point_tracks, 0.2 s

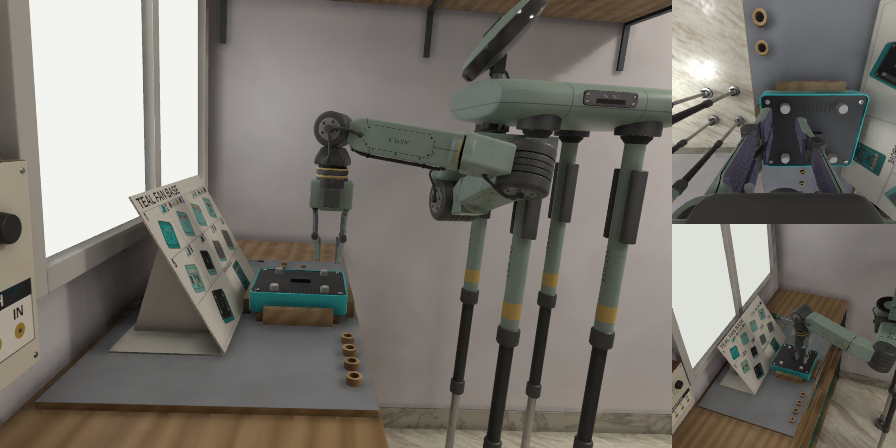R -17 58 917, -6 98 18, -100 -5 -4, 30. Base. Camera 1144, 6 -98 -19
0: (330.2, 192.9, 0.896)
1: (339.1, 251.9, 0.918)
2: (314.7, 250.7, 0.916)
base: (0.000, 0.000, 0.000)

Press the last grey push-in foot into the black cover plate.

0: (333.1, 170.4, 0.888)
1: (346.7, 230.6, 0.911)
2: (313.3, 229.0, 0.909)
